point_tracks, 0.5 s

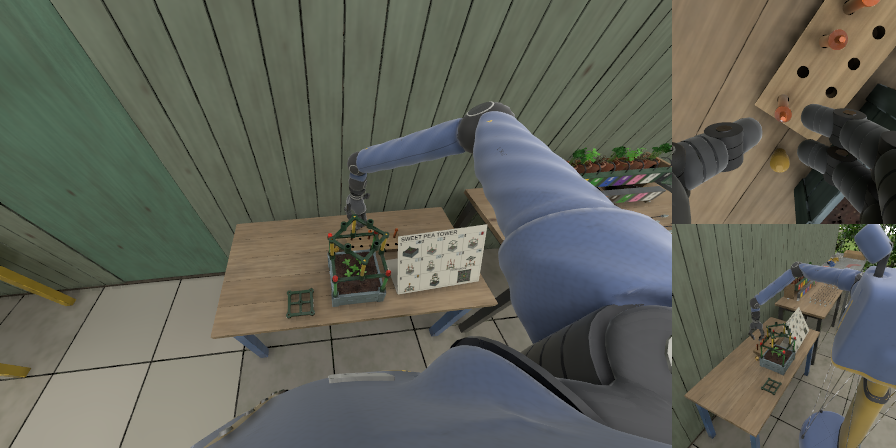R 94 -7 1149, 1 65 76, 58 62 -53, 28, tips 0 -29 176, 15 22 178, -15 22 178. Base. Camera 1037, 0 -65 -76
0: (354.8, 205.0, 1.057)
1: (350.5, 218.7, 1.162)
2: (356.4, 224.5, 1.136)
3: (0.000, -0.029, 0.176)
4: (0.015, 0.022, 0.178)
5: (-0.015, 0.022, 0.178)
base: (0.000, 0.000, 0.000)

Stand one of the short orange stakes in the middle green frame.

0: (354.5, 209.3, 1.077)
1: (350.3, 222.3, 1.182)
2: (356.0, 228.1, 1.156)
3: (0.000, -0.026, 0.177)
4: (0.015, 0.025, 0.178)
5: (-0.015, 0.025, 0.178)
